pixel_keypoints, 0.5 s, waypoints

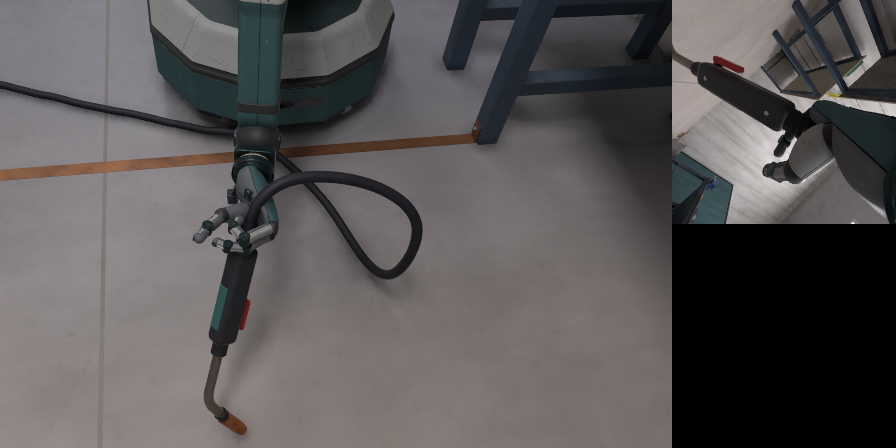R -164 33 894, -59 50 -63, 79 52 -33, 6, tips 16 16 125, 20 36 109, 6 37 66. Base. Camera 1102, 10 -57 -81

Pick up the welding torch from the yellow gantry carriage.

R438472499375526501391544499t499500500i499497496m499504498 B500500500
